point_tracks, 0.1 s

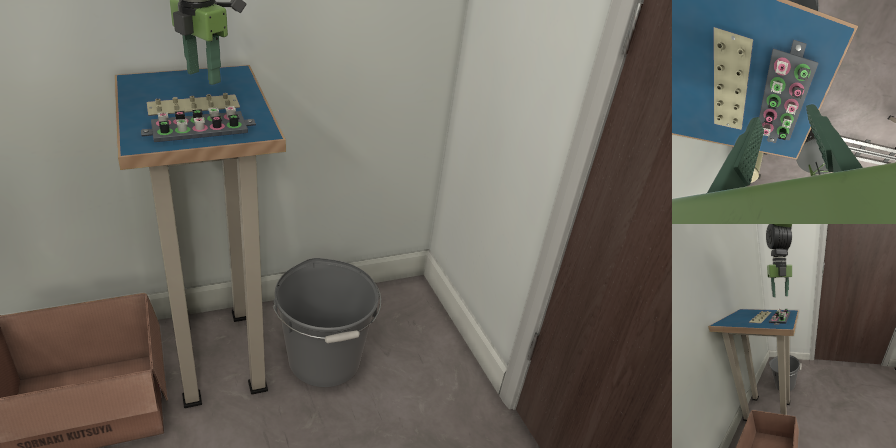R -256 -287 1231, -4 81 58, 73 42 -54, 57. Camera 1401, 4 -81 -58
0: (197.3, 12.8, 1.161)
1: (190.9, 69.1, 1.252)
2: (215.2, 81.0, 1.210)

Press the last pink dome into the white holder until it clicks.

0: (194.6, 16.5, 1.162)
1: (186.1, 71.6, 1.256)
2: (214.5, 85.6, 1.207)
